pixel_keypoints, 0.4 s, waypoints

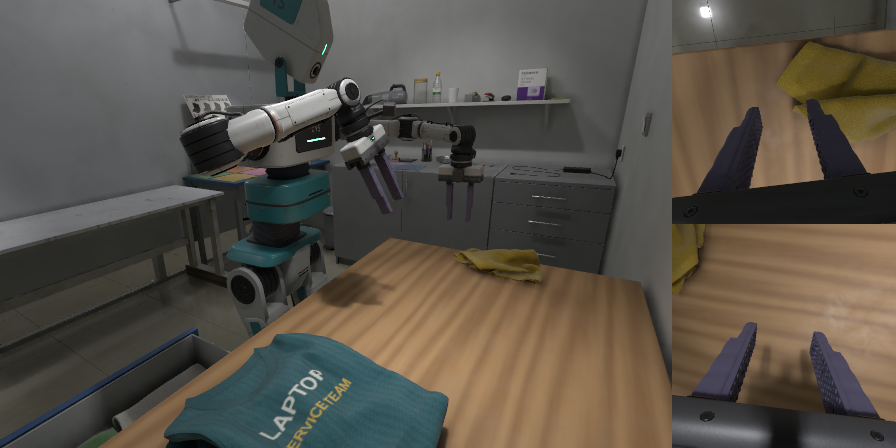R 129 -53 850, 45 84 31, -50 53 -69, 55. L 402 -24 1197, 5 95 30, 86 11 -50, 46. Base. Camera 1299, -3 -95 -31

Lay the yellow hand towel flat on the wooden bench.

R532396500 L628475519635529518618526515 B500500500
